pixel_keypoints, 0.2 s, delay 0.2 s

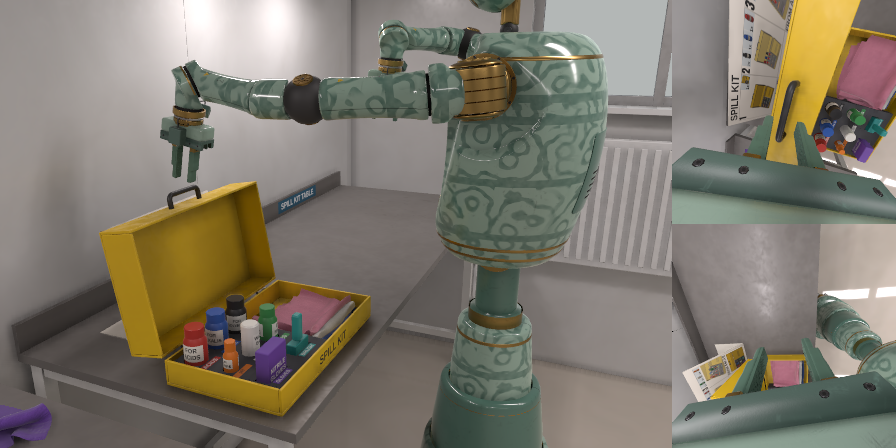R 137 -304 1631, -8 94 34, 96 16 -22, 49. L -343 -112 1314, -17 91 37, 89 30 -33, 31. Base. Camera 667, -1 -96 -30

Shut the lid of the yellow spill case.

R552272499 L352355504356437503339427503 B500500500
